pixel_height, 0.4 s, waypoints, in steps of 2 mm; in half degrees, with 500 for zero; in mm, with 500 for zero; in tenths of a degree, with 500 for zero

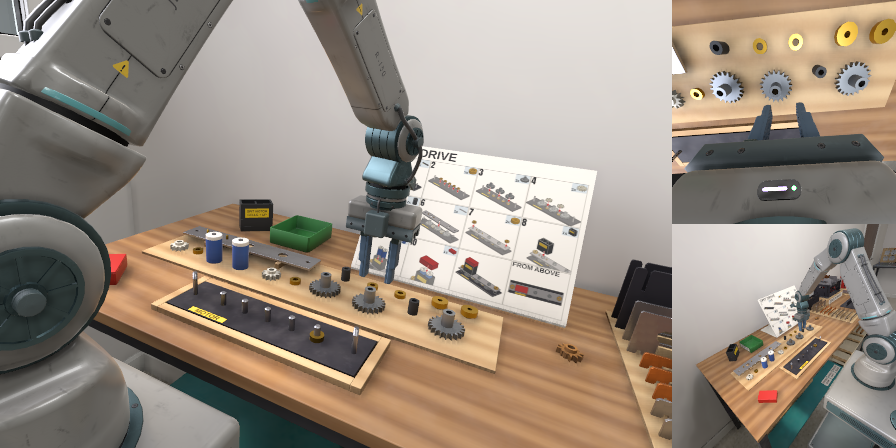R 94 286 609, 0 100 0, 90 0 -43, 34. Base. Camera 1220, 3 32 95, 100 -9 0

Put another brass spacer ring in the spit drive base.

R401269457500500500503
